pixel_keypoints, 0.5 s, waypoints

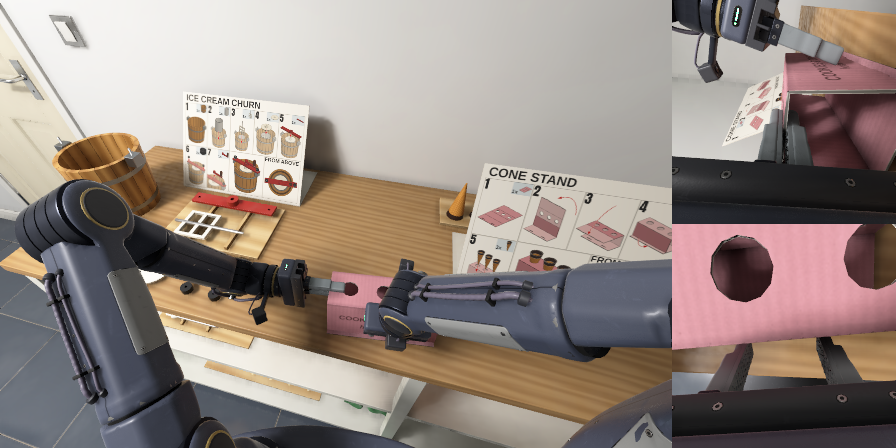R 109 222 614, 3 51 86, 99 10 -9, 60. L 7 136 631, 99 10 -10, 0 71 70, 2. Base. Head 9 45. Camera 1437, 0 -71 -70

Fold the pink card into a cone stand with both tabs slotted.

R561637505533653504572661504 L447586503502601498502593506 B500500500
